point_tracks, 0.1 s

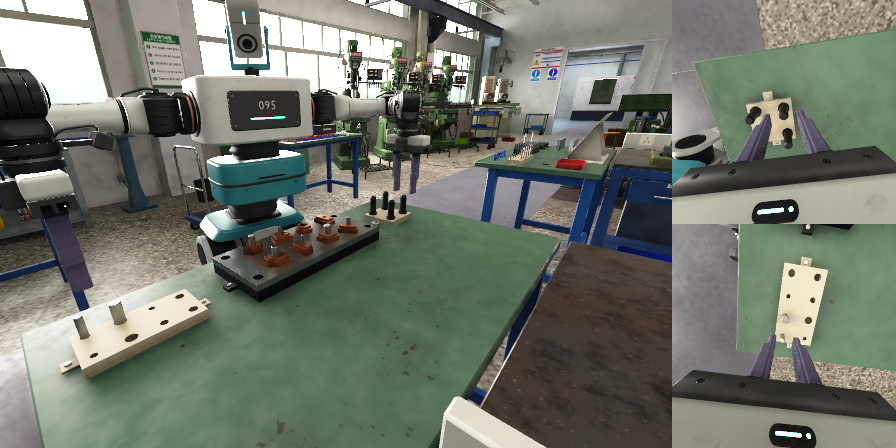R -395 82 481, 3 93 37, 73 23 -64, 30. L 221 -115 1013, 2 93 36, 73 23 -64, 48. Base. Camera 1184, -2 -93 -36
0: (48.5, 201.7, 0.437)
1: (74.0, 271.2, 0.497)
2: (80.7, 282.2, 0.465)
10: (405.8, 149.5, 0.969)
11: (413.0, 189.0, 0.991)
12: (394.6, 185.7, 1.035)
base: (0.000, 0.000, 0.000)

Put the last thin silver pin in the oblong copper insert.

0: (43.5, 228.5, 0.441)
1: (68.4, 294.7, 0.500)
2: (74.7, 307.2, 0.468)
10: (405.8, 149.5, 0.969)
11: (413.0, 189.1, 0.991)
12: (394.6, 185.7, 1.034)
